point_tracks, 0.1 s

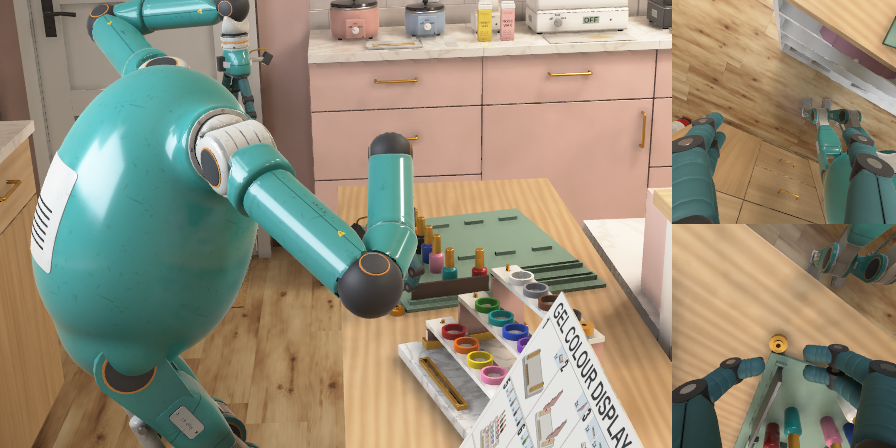R 99 105 1742, 4 93 36, -60 -27 76, 36, tips 0 -27 129, 12 26 130, -12 26 130. L -208 -237 2223, 4 94 34, 42 29 -86, 126, tips 0 75 145, 12 -74 147, -12 -74 147. Base. Camera 750, -4 -94 -34
0: (391.1, 218.8, 1.699)
1: (403.4, 289.7, 1.721)
2: (382.4, 279.4, 1.763)
3: (0.000, -0.027, 0.129)
4: (0.012, 0.026, 0.130)
5: (-0.012, 0.026, 0.130)
10: (235.3, 59.5, 2.182)
11: (251.0, 121.3, 2.160)
12: (228.4, 107.6, 2.285)
13: (0.000, 0.075, 0.145)
14: (0.012, -0.074, 0.147)
15: (-0.012, -0.074, 0.147)
base: (0.000, 0.000, 0.000)

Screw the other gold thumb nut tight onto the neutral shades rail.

0: (391.9, 224.3, 1.699)
1: (405.5, 294.7, 1.722)
2: (382.6, 285.1, 1.763)
3: (0.000, -0.028, 0.129)
5: (-0.012, 0.025, 0.131)
10: (235.4, 59.5, 2.182)
11: (251.0, 121.3, 2.160)
12: (228.4, 107.7, 2.285)
